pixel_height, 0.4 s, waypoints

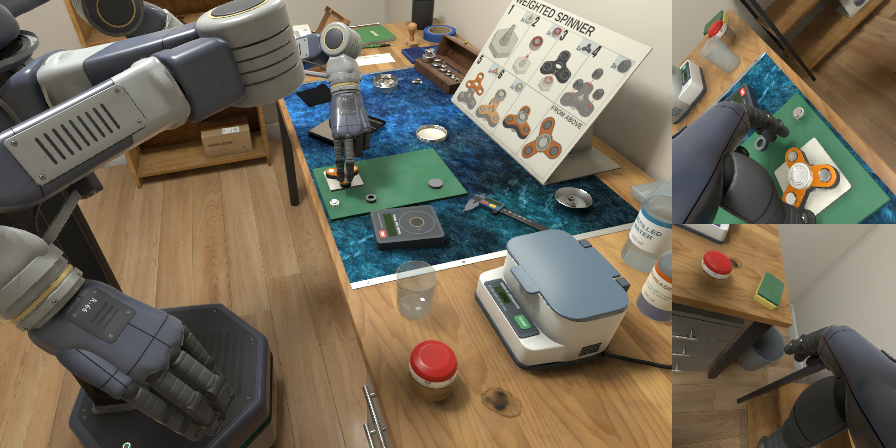R -184 407 247, 0 100 0, 97 0 -26, 96, tips 15 -12 123, 21 106 124, 4 106 125, -13 107 122, -28 104 102. L -12 539 835, 0 100 0, -8 0 100, 81, tips 15 0 125, 23 -95 127, 6 -98 125, -10 -40 66, -21 -39 60. Base. Camera 594, -3 65 76, 100 5 0

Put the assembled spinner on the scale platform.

R167384187500499500500 L342164051500493500484t500487500i500505499m500509500l500500500 B500500500
